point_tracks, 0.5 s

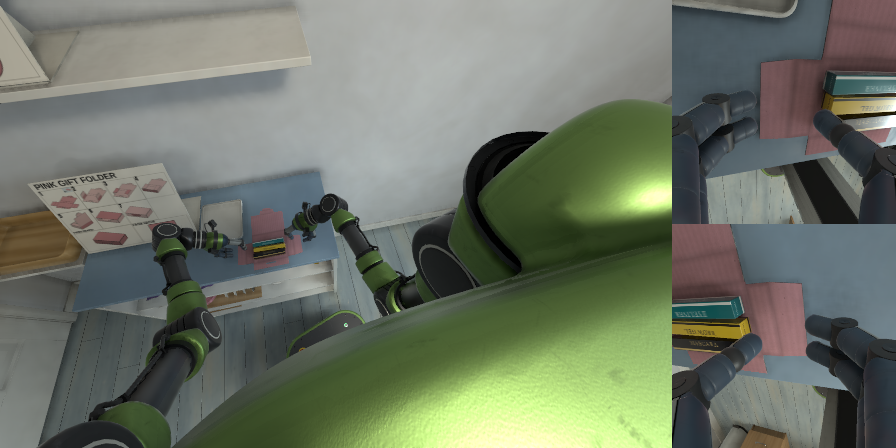R -146 50 918, -33 48 81, 93 2 36, 33, tips 0 -26 145, 12 24 147, -12 24 147. L -381 100 902, 29 35 89, 93 -31 -18, 44, tips 0 32 146, 12 -29 147, -12 -28 147. Base. Camera 893, 0 -46 -89
0: (304.5, 220.8, 0.821)
1: (290.7, 235.9, 0.908)
2: (304.2, 235.9, 0.928)
3: (0.000, -0.026, 0.145)
4: (0.012, 0.024, 0.147)
5: (-0.012, 0.024, 0.147)
10: (211.4, 240.4, 0.795)
11: (242.4, 246.8, 0.896)
12: (228.1, 251.6, 0.908)
13: (0.000, 0.032, 0.146)
14: (0.012, -0.029, 0.147)
15: (-0.012, -0.028, 0.147)
base: (0.000, 0.000, 0.000)

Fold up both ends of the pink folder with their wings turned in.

0: (303.8, 225.3, 0.850)
1: (290.8, 240.3, 0.937)
2: (303.8, 239.6, 0.957)
3: (0.000, -0.025, 0.145)
10: (213.9, 242.3, 0.819)
11: (242.7, 249.6, 0.919)
12: (232.0, 253.4, 0.929)
13: (0.000, 0.026, 0.146)
14: (0.012, -0.024, 0.147)
15: (-0.012, -0.024, 0.147)
